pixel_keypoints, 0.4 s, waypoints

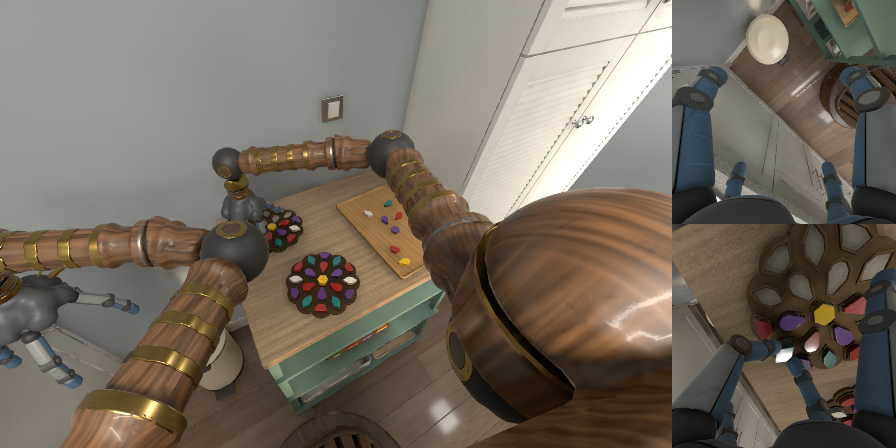R -281 37 882, -1 69 72, 82 41 -39, 19, tips 0 -19 178, 139 0 164, 0 19 179, -139 0 163. L -580 244 581, 0 69 72, 85 -38 37, 195, tips 0 110 179, 110 0 179, 0 -110 179, -110 0 179. Base. Head -32 46. Camera 709, 0 -69 -72

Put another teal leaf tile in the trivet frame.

R408480510414515507420521511t500501500i502500497m500499500r500500500 L197624500296625500179702500 B500500500 E498500
